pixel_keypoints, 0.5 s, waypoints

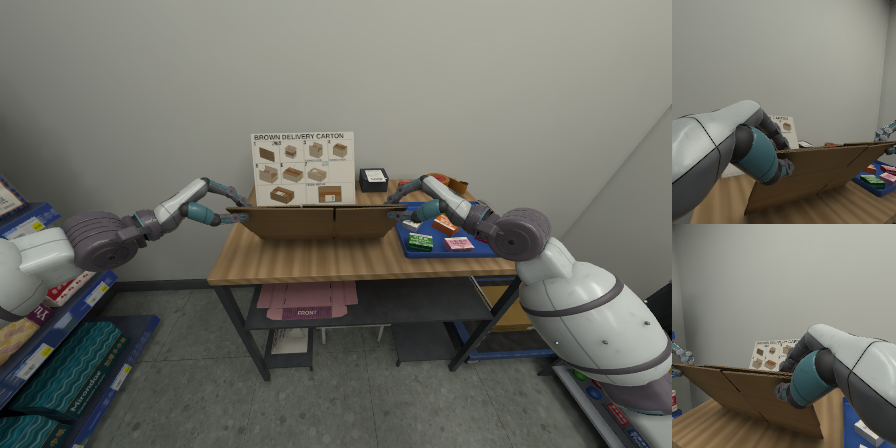R 141 -39 560, -77 26 59, -9 -95 31, 4, tips 21 43 153, 30 67 154, 6 67 154. L -231 -34 553, 76 23 61, -4 95 -31, 3, tips 22 -43 153, 30 -67 154, 6 -66 154. Base. Camera 535, 0 -79 -61

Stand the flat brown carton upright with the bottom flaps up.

R604394607561438566559432570t501514496i500491497m500498499 L374398599421441561422435565t501487496i500507497m500505497 B500500500
